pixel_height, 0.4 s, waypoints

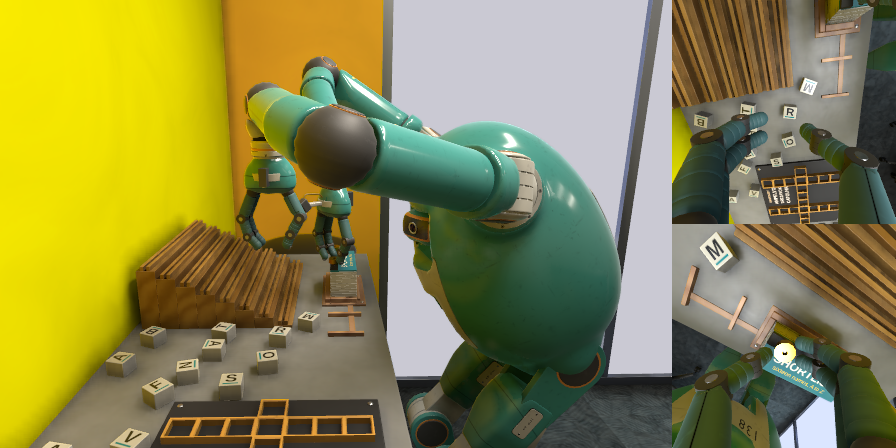R -6 310 967, 0 100 0, -58 0 82, 24, tips 0 -21 145, 12 20 147, -12 20 147. L -114 232 810, 0 100 0, 99 0 -16, 35, tips 0 26 146, 12 -26 147, -12 -26 147. Base. Camera 414, 0 24 97, 100 1 0

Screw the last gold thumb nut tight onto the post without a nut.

R334253104499402499504t500499500i500502500m500502500 L272239182499500501501t500500500i500499500m500500500 B500500500
